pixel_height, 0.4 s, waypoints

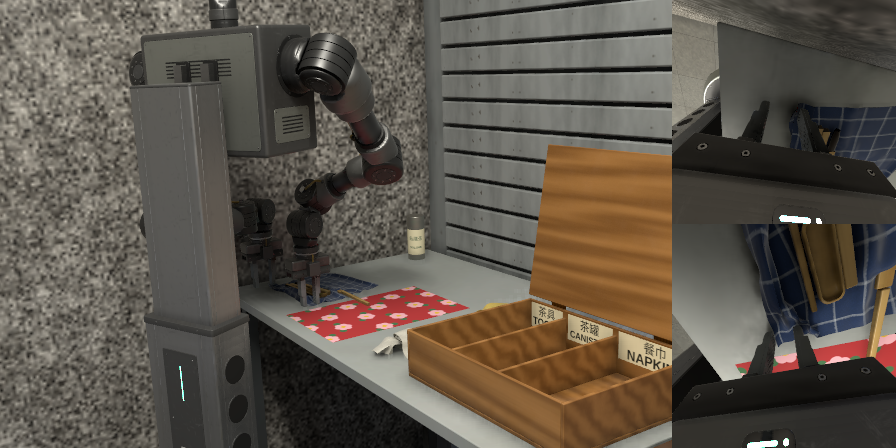R -104 626 1995, 0 100 1, 88 -1 48, 27. L -240 615 2160, 0 100 0, 87 0 49, 40. Base. Camera 639, -1 21 98, 100 6 0

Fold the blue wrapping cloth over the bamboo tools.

R310300011500499500484 L263281024 B500500500
